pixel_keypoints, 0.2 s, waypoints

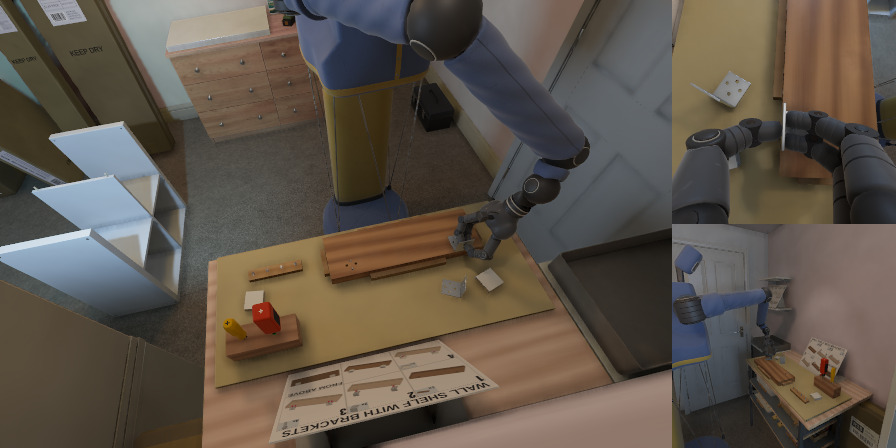R 385 65 937, -40 57 71, -19 -81 55, 0, tips 0 -13 158, 15 10 160, -15 10 160. Camera 914, -7 -57 -82

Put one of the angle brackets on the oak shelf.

R657496501628537498624525503t500494500i500507500m500507500
